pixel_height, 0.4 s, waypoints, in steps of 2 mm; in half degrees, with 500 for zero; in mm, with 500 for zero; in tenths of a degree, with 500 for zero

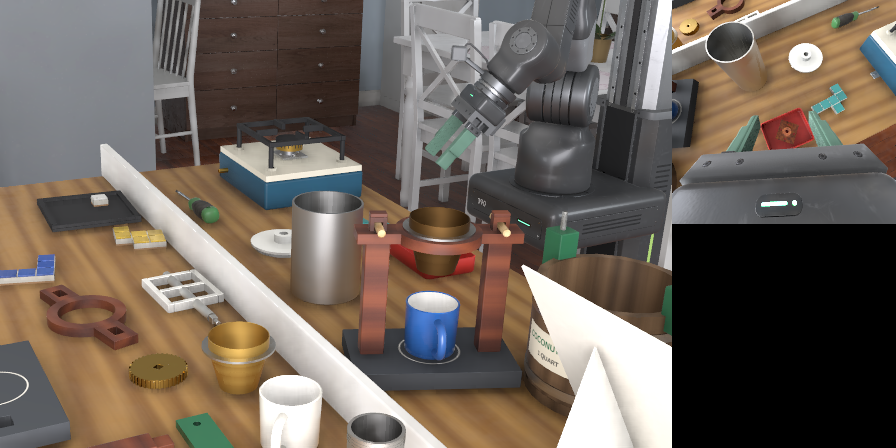R 188 427 1517, -61 79 -8, -13 0 99, 70. Base. Camera 1403, 1 34 94, 100 -4 0

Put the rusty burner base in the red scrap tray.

done
